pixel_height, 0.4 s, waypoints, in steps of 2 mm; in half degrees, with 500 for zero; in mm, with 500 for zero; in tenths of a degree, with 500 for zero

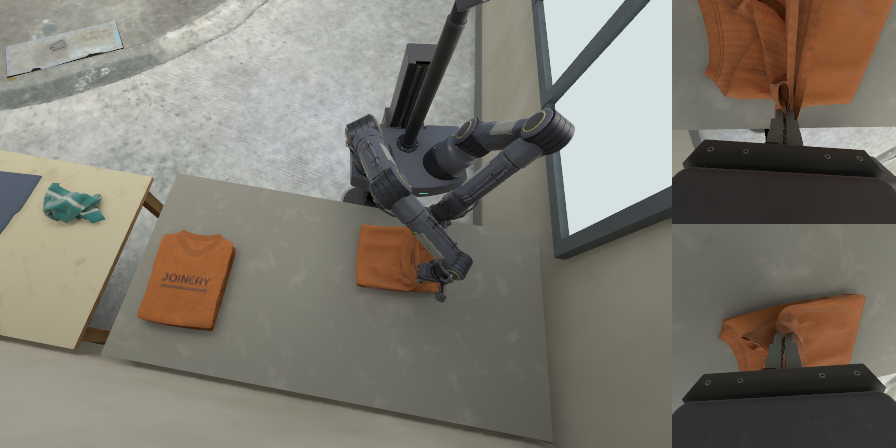R 351 1133 259, -20 98 4, -97 -20 13, 3. L 370 1132 461, -20 98 4, -97 -21 13, 3. Base. Camera 2069, 4 92 38, 100 -4 0

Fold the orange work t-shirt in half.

R420276479500500499497 L420223479499500498497 B500500500
